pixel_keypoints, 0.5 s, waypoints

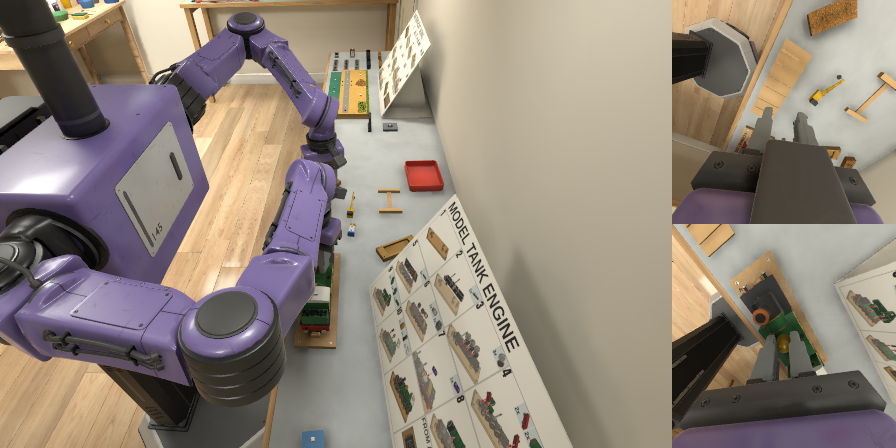R -38 82 788, 3 72 69, 92 25 -31, 19. L -29 -91 950, 3 73 69, 96 -22 19, 33. Base. Camera 701, -3 -72 -69

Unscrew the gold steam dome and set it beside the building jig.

R477495500475544516487571483 L485384500 B500500500
